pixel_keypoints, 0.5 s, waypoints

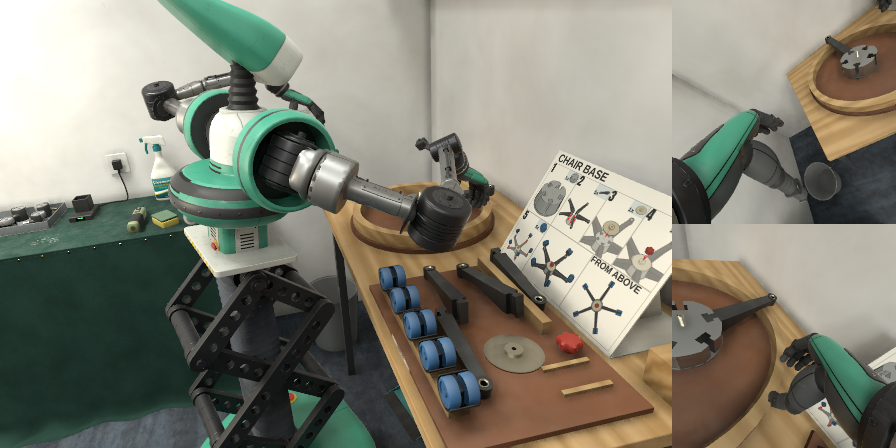R 345 -53 1301, 3 86 51, 83 -31 47, 49, tips 15 14 124, 21 79 125, 4 79 125, -12 79 122, -27 81 109. L -104 -324 1613, 10 90 42, -96 20 -19, 96, tips 15 12 123, 21 -106 124, 4 -106 125, -13 -107 122, -28 -104 102. Base. Camera 637, -9 -91 -41

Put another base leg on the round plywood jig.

R630409501615475499634463502t500500500m500500500r500500500 L464301500452359500485351500 B500463352
